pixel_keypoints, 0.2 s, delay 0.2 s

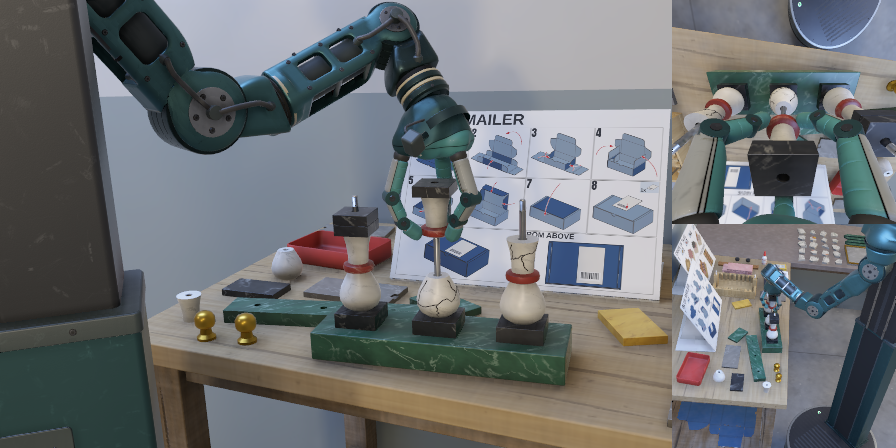R 124 3 949, 6 96 26, -63 -16 76, 35, tips 0 -27 151, 22 12 151, -22 13 152. Base. Camera 428, -6 -97 -25

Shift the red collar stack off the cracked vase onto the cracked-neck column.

R598278480612430486588424475t500514495i484491493m517490492 B500500500
